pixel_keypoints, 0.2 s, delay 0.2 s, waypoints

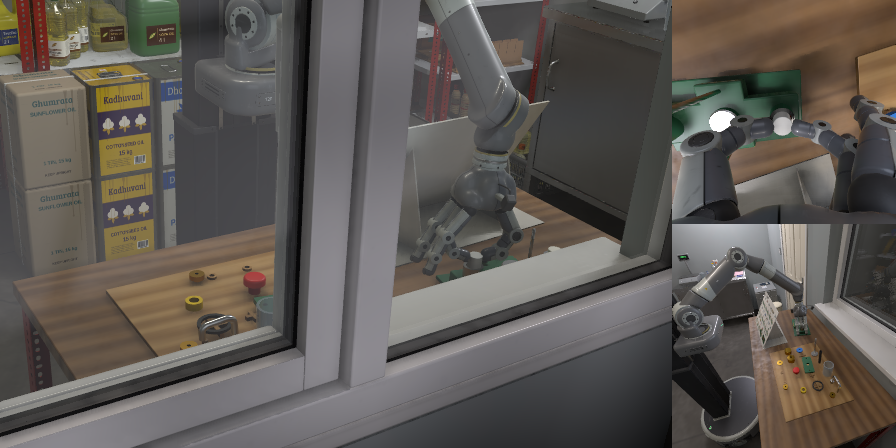R 250 65 1658, -10 95 31, -97 -2 -25, 20, tips 0 -24 157, 30 95 176, 0 19 159, -30 98 176. Base. Camera 1641, 6 -90 -43

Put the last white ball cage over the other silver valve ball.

R645461502641556501629555503t500504499i500500500m500493497r500500500 B501500500
